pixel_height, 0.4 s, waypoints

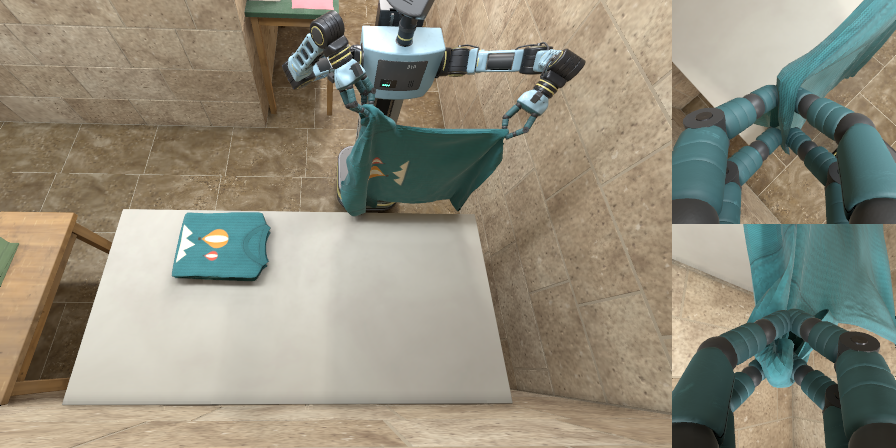R 105 673 657, 50 71 -49, 70 0 71, 0, tips 19 -1 130, 19 7 133, -19 4 132, -19 -14 132. L 568 762 660, -47 75 -47, -71 0 70, 0, tips 19 5 132, 19 -9 132, -19 -8 133, -19 8 133. Base. Camera 1226, 3 91 40, 100 -3 0

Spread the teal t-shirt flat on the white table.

R364109550t500536466i500450439m500451437r500552444 L506133461500500500500t500459463i500552439m500551438r500449438
